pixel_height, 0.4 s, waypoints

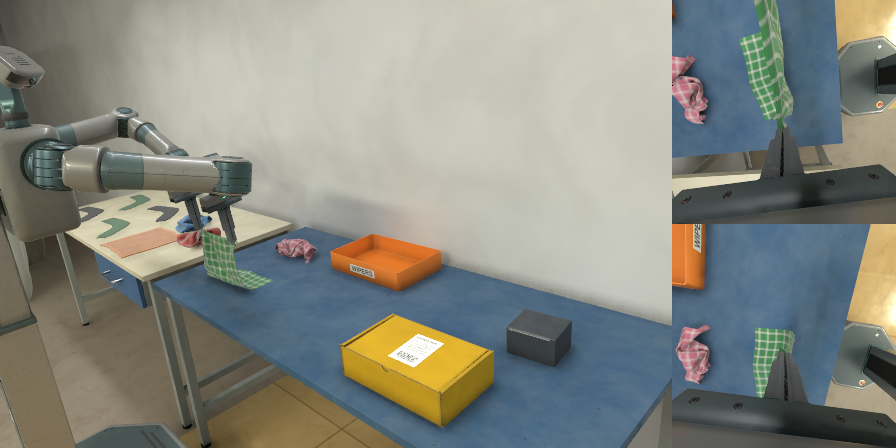R -417 547 1648, 7 99 7, -74 10 -67, 2. L -579 547 1830, 8 99 6, -74 10 -66, 2. Base. Camera 751, -3 31 95, 99 11 0

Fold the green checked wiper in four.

R221254160498501502501 L188240159499500502499 B500500500
